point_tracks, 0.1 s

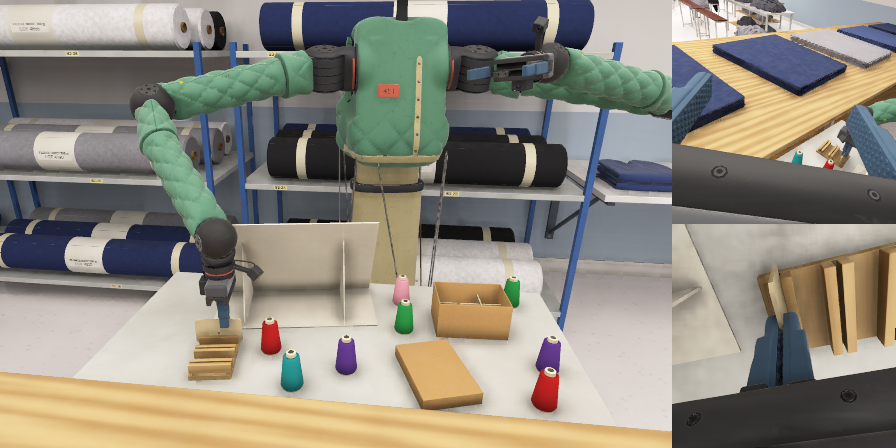R -257 225 1056, 0 93 36, 5 36 -93, 2. L 325 -302 914, -75 30 -59, -65 -17 74, 110. Base. Camera 653, 0 -93 -36
0: (219.1, 273.7, 1.013)
1: (224.6, 317.6, 1.066)
2: (223.0, 322.8, 1.045)
10: (527.4, 66.1, 0.985)
11: (469.2, 74.1, 0.962)
12: (528.8, 69.4, 0.866)
base: (0.000, 0.000, 0.000)

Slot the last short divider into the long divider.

0: (219.1, 273.6, 1.013)
1: (224.6, 317.7, 1.065)
2: (223.1, 322.5, 1.046)
10: (527.4, 66.1, 0.984)
11: (469.2, 74.1, 0.962)
12: (528.7, 69.4, 0.866)
